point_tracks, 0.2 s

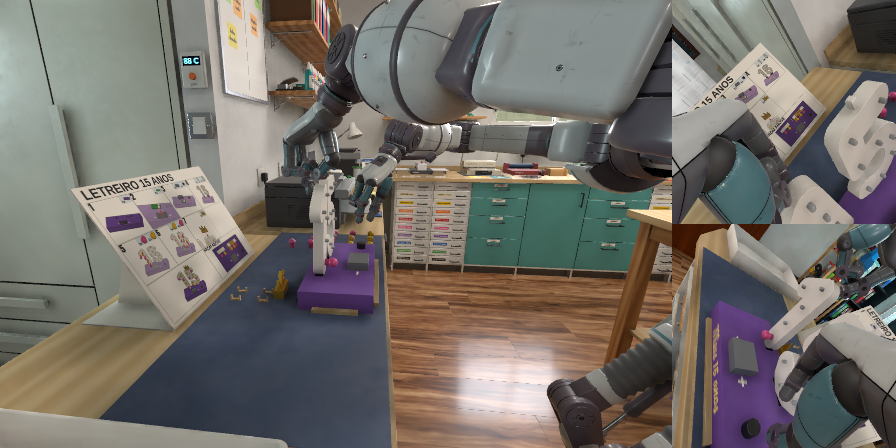R 78 -22 853, -23 93 29, -64 8 -76, 16, tips 21 33 153, 23 84 155, 9 54 93. L -54 -74 661, -1 96 27, 85 15 -51, 0, tips 30 -55 100, 26 -60 153, 8 -55 93. Base. Camera 354, 0 -96 -27
0: (376.4, 170.2, 0.819)
1: (368.2, 214.1, 0.867)
2: (360.5, 214.9, 0.840)
3: (0.021, 0.033, 0.153)
4: (0.023, 0.084, 0.155)
5: (0.009, 0.054, 0.093)
10: (307.8, 125.7, 0.629)
11: (312.8, 187.2, 0.656)
12: (305.0, 186.3, 0.666)
13: (0.030, -0.055, 0.100)
14: (0.026, -0.060, 0.153)
15: (0.008, -0.055, 0.093)
base: (0.000, 0.000, 0.000)

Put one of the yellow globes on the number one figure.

0: (367.8, 175.3, 0.891)
1: (371.3, 217.4, 0.924)
2: (362.7, 218.8, 0.901)
3: (0.022, 0.033, 0.153)
10: (307.7, 125.6, 0.629)
11: (312.7, 187.1, 0.656)
12: (304.9, 186.2, 0.666)
14: (0.026, -0.059, 0.155)
